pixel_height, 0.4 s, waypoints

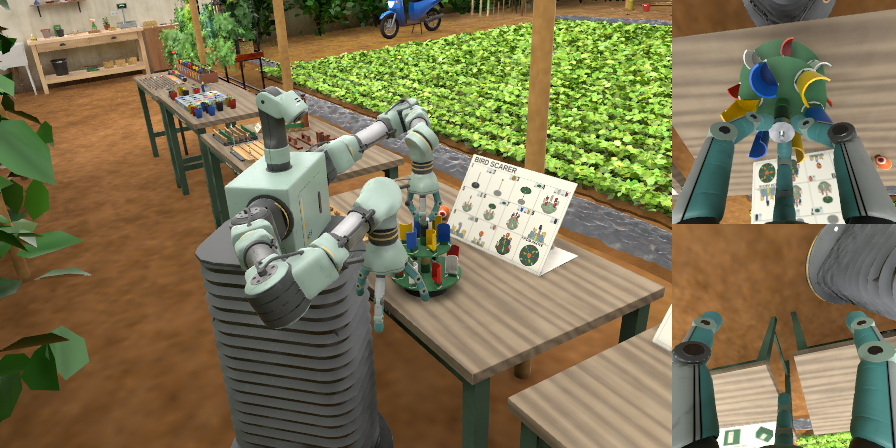R 50 664 1019, 1 100 0, 30 0 96, 142, tips 0 -82 147, 71 41 147, -71 41 147. L 195 715 1529, 0 100 0, -78 0 63, 23, tips 0 17 147, 18 -11 145, -17 -9 146. Base. Camera 942, -4 42 91, 100 9 0

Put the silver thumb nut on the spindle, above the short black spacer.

R387302277501501501500 L423219225500508500509t500504499i503497500m495497500 B501500500
